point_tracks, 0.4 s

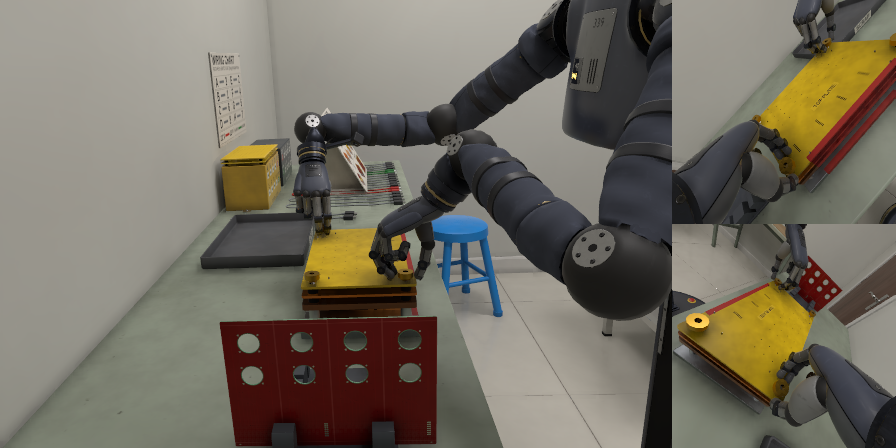R -28 4 1165, 5 95 29, 4 29 -96, 30, tips 15 25 124, 23 69 125, 6 69 125, -10 40 66, -21 39 59. L 113 76 891, 5 95 30, 95 5 -32, 29, tips 15 -25 125, 23 -68 126, 6 -69 125, -10 -40 66, -22 -39 60. Base. Camera 448, -5 -96 -29
0: (318.7, 169.9, 1.130)
1: (321.8, 221.5, 1.189)
2: (322.1, 228.4, 1.142)
3: (0.015, 0.025, 0.124)
4: (0.023, 0.069, 0.125)
5: (0.006, 0.069, 0.125)
6: (-0.010, 0.040, 0.066)
7: (-0.021, 0.039, 0.059)
10: (402.8, 198.9, 0.855)
11: (418.9, 270.8, 0.883)
12: (389.2, 268.5, 0.899)
13: (0.015, -0.025, 0.125)
14: (0.023, -0.068, 0.126)
15: (0.006, -0.069, 0.125)
16: (-0.010, -0.040, 0.066)
17: (-0.022, -0.039, 0.060)
base: (0.000, 0.000, 0.000)

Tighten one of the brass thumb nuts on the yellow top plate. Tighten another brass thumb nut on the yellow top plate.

0: (318.6, 168.9, 1.130)
1: (318.0, 221.9, 1.181)
2: (325.8, 226.3, 1.147)
3: (0.015, 0.027, 0.124)
4: (0.023, 0.063, 0.125)
5: (0.006, 0.062, 0.125)
7: (-0.021, 0.040, 0.059)
10: (403.4, 199.2, 0.855)
11: (413.7, 269.2, 0.892)
12: (394.7, 270.9, 0.889)
13: (0.016, -0.038, 0.122)
14: (0.022, -0.058, 0.124)
15: (0.006, -0.061, 0.124)
17: (-0.021, -0.039, 0.059)
